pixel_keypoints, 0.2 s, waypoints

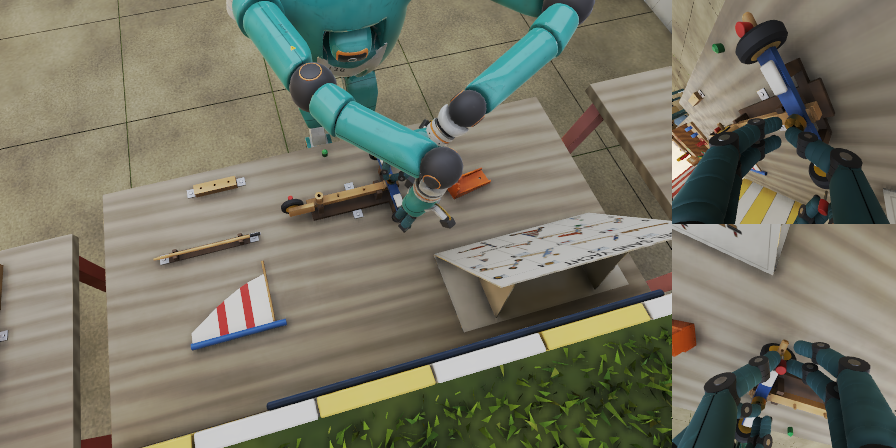R 171 -18 893, -4 33 94, -76 61 -25, 9, tips 0 -12 145, 12 19 147, -12 9 146. L 136 -121 948, -55 47 69, 82 48 32, 3, tips 0 10 145, 12 -10 147, -12 -10 147. Base. Camera 1715, 0 -39 -92

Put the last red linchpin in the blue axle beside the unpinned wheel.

R586458500576484499570492502t500502499i500500500m500496499 L588382511559431514548420509t500513504i500500500m500500500 B500500500
